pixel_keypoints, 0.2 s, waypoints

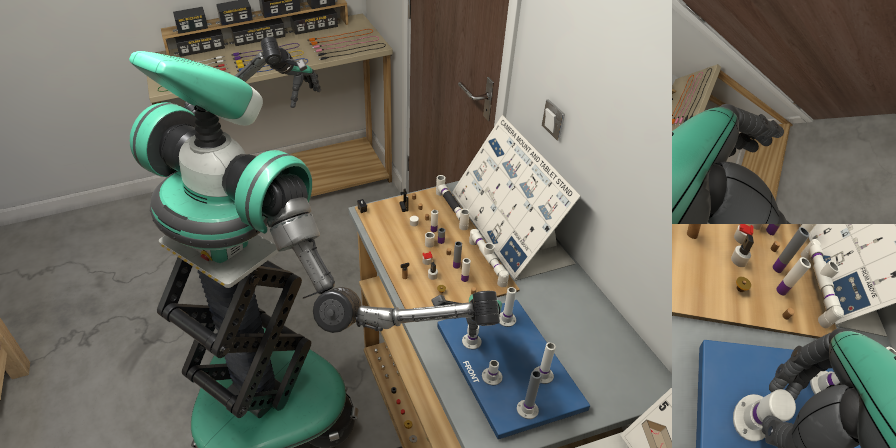R 337 254 1507, 3 75 67, 25 -65 72, 20, tips 16 31 124, 23 65 125, 6 66 125, -10 42 56, -22 42 51. L -98 -410 1964, 7 75 66, -63 55 -55, 96, tips 15 12 123, 21 -106 124, 4 -106 125, -13 -107 122, -28 -104 102. Base. Camera 1298, -7 -75 -66

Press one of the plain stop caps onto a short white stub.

R641605502634660505636648498t502515496i499492498m500493498r500500500l500500500 L465257500 B500500500
